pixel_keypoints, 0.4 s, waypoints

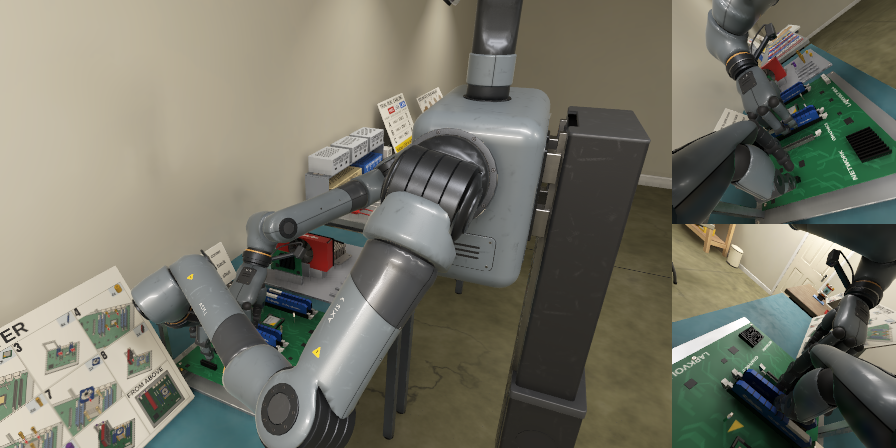R -184 226 1030, -1 91 41, -40 37 -84, 0, tips 17 41 123, 24 58 126, 6 57 125, -14 43 56. L -247 250 933, 1 91 42, -21 41 -89, 0, tips 17 -36 124, 24 -56 125, 6 -44 75, -13 -40 67. Base. Camera 702, 0 -90 -43

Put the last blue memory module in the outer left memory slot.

R412586503418653501414658507t503523490i499485494m500485492r500499500 L368611501t500500500i500500500m500500500r500500499 B500500500
